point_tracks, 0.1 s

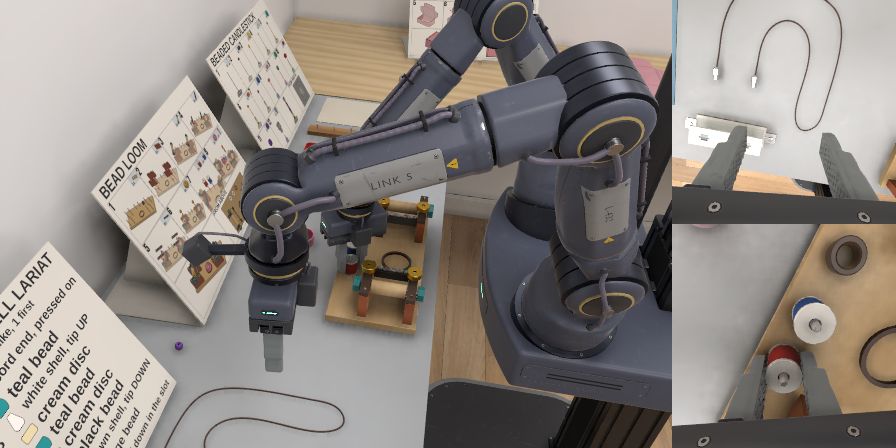R 28 73 1161, -4 78 62, 93 -20 32, 27. L -71 142 757, -5 78 62, 6 -62 78, 60. Base. Camera 813, 4 -79 -62
0: (353.4, 211.1, 1.087)
1: (338.1, 264.7, 1.154)
2: (361.0, 259.2, 1.169)
10: (276.2, 266.3, 0.682)
11: (281.6, 314.9, 0.788)
12: (272.6, 364.8, 0.725)
base: (0.000, 0.000, 0.000)

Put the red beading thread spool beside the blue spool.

0: (353.5, 211.0, 1.087)
1: (335.7, 265.3, 1.152)
2: (363.5, 258.6, 1.170)
10: (276.2, 266.4, 0.682)
11: (281.5, 315.0, 0.788)
12: (272.6, 364.8, 0.725)
